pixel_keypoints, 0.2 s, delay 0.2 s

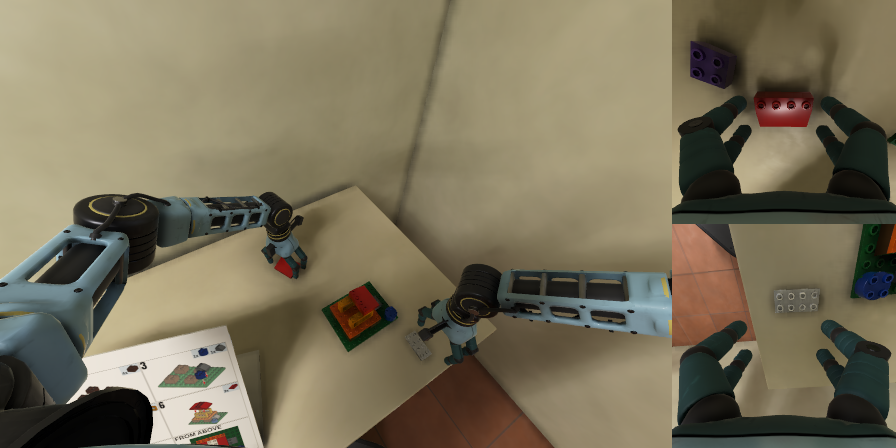R 239 256 624, 0 66 75, -45 -67 59, 76, tips 19 -46 131, 19 46 131, -19 47 131, -19 -46 131. L -145 114 805, 0 66 75, 84 40 -36, 77, tips 19 46 131, 19 -47 131, -19 -47 131, -19 47 131. Base. Head 14 49. Camera 709, 0 -66 -75

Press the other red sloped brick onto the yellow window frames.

R621634500617694504591641497t500500500i500500500m500500500r500499500 L445523515462569518441551510t500492500i500508500m500508500r500492500 B500500500
